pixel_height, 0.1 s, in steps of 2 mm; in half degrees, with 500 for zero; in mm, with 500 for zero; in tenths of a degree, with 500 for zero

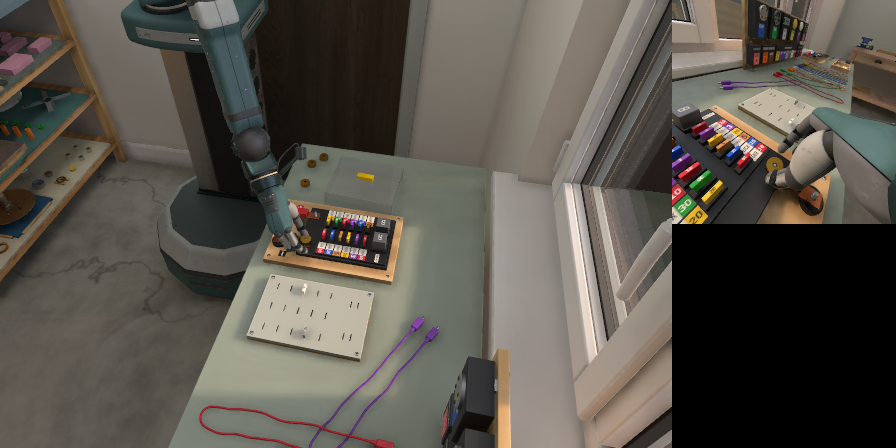R -74 791 682, 47 88 -2, -5 1 -100, 20, tips 11 19 125, 15 65 125, 6 43 74. Base. Camera 1533, 0 73 68, 100 1 0

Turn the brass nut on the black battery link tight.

R312236372499496500491t504508499i500500499m500500499 B500500500
